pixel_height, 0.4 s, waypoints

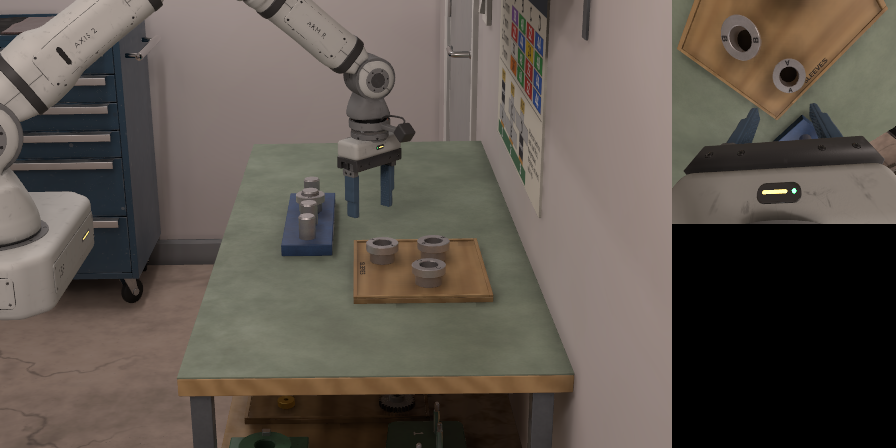R 46 605 1827, 0 100 0, -71 0 -71, 72. Base. Camera 703, -1 33 94, 100 2 0

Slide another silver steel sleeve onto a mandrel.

R381222076500500500500 B500500500
